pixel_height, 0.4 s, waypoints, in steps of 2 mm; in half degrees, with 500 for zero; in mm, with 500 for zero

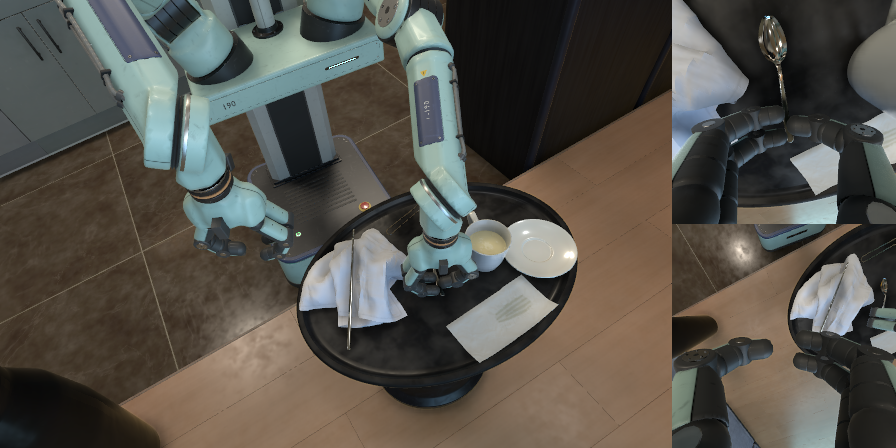R -227 561 397, 0 100 9, 100 0 1, 25, tips 0 -25 159, 15 23 160, -15 23 160. L 83 792 430, -1 100 0, 100 1 3, 0, tips 0 15 159, 15 -8 160, -15 -7 159. Camera 1486, -13 78 61, 99 16 0

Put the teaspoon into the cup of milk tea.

R254249462500500500499t500500500i500500500m500500500 L442277364500490495501t500497498i500501500m500502499
